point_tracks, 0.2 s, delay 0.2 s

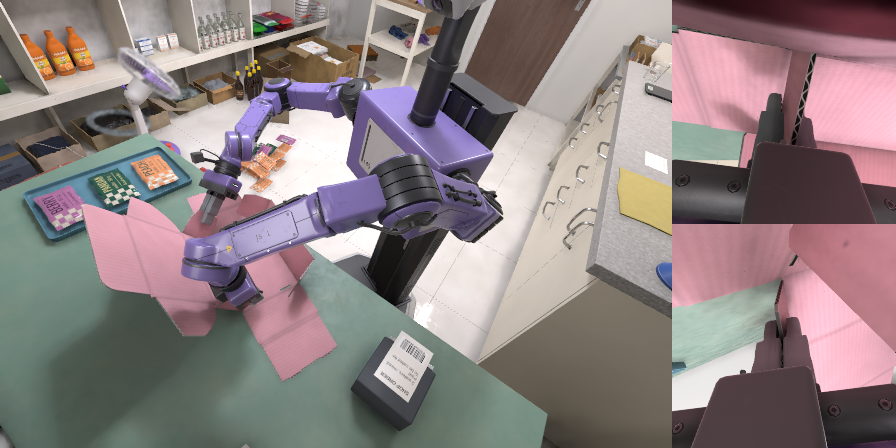R -337 -13 812, -38 92 -10, 84 30 -45, 6. L -182 160 708, 15 49 86, -55 -68 48, 7. Base. Camera 1502, 14 -65 -74
0: (223.5, 175.8, 0.825)
1: (200.8, 216.4, 0.818)
2: (207.5, 219.4, 0.806)
10: (230.6, 275.9, 0.605)
11: (251.3, 289.8, 0.714)
12: (256.3, 299.1, 0.701)
base: (0.000, 0.000, 0.000)

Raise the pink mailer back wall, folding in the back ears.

0: (223.2, 176.4, 0.825)
1: (201.3, 217.4, 0.818)
2: (206.4, 219.7, 0.809)
10: (227.7, 270.6, 0.612)
11: (249.5, 288.2, 0.717)
12: (254.3, 294.2, 0.708)
